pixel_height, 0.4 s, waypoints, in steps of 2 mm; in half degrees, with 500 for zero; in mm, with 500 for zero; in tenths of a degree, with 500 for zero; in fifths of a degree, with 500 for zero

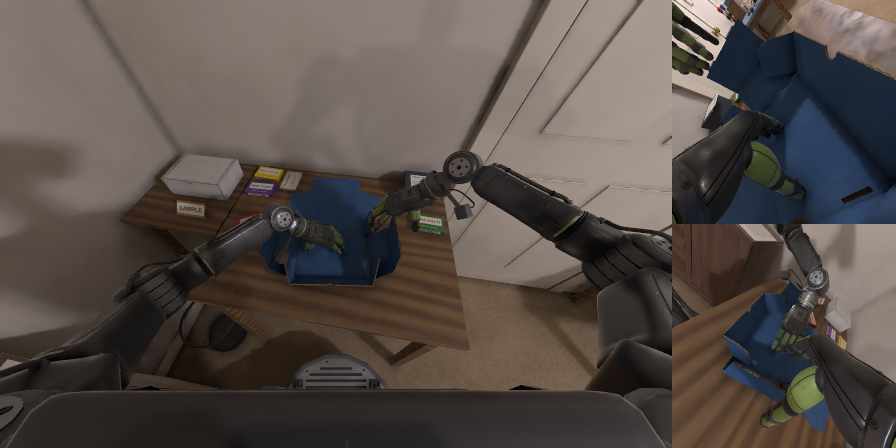R 160 491 369, 0 100 0, -100 0 3, 96, tips 15 -11 123, 21 105 125, 4 106 125, -12 106 122, -27 99 105. L -43 637 388, 1 98 18, -100 1 3, 92, tips 14 7 125, 20 -101 126, 4 -100 125, -12 -102 122, -28 -101 104. Base. Head 0 52. Camera 1412, 0 79 61, 100 0 0

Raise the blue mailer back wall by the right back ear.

R392213470500500494461t499526501i500478501m500477500r500478500l499480505 L321252380499500502485t501497500i501501500m500500501r500500500l500500500
